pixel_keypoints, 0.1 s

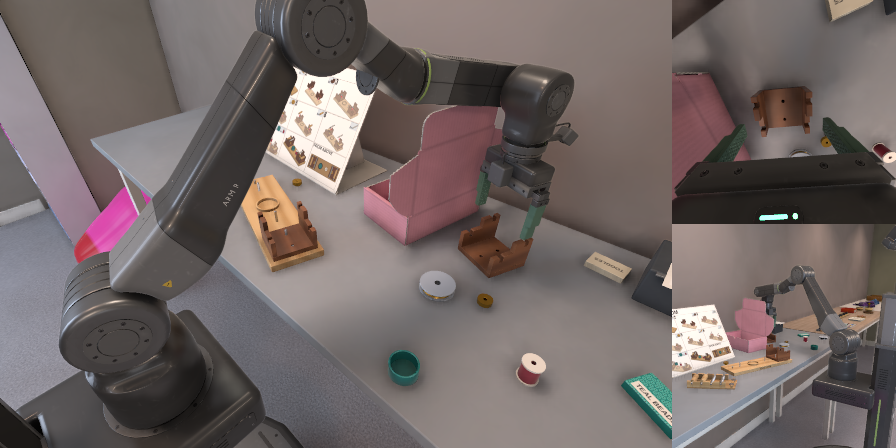R 315 -18 689, 3 80 60, 37 54 -75, 110. Base. Camera 514, -3 -80 -59

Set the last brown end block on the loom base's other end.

R681402507641461509692517503 B500500500
